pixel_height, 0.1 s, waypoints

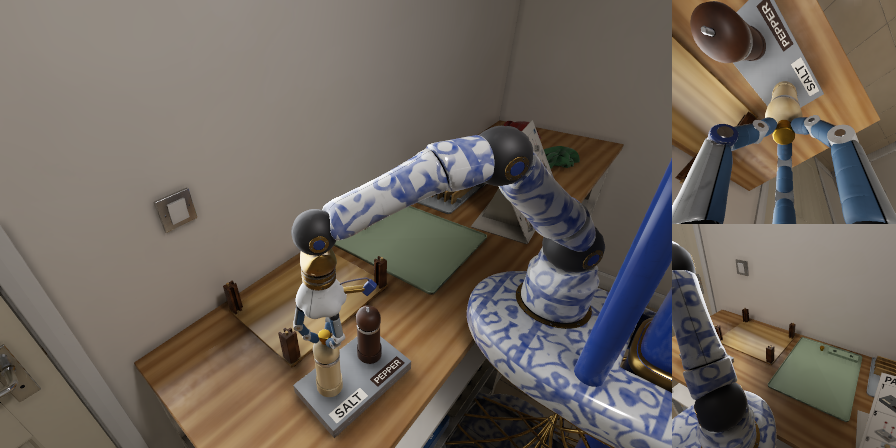R -60 609 506, -1 100 1, -39 0 -92, 20, tips 0 -18 146, 15 9 145, -15 10 146. Base. Camera 812, -3 56 83, 100 6 0

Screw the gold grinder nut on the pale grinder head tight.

R324333205499582500485t500512494i484491491m517487489 B501501500
